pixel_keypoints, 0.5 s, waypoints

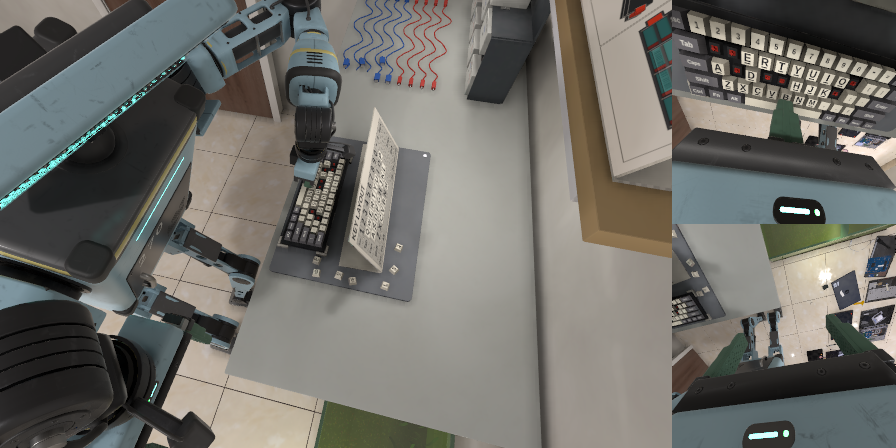R -182 192 394, 2 47 88, -24 86 -46, 110. L -70 -107 869, -12 45 89, -22 86 -46, 0. Base. Camera 770, -1 -47 -88

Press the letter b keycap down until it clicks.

R283737500366662500316843500 L474399518472446516474437516 B500500500
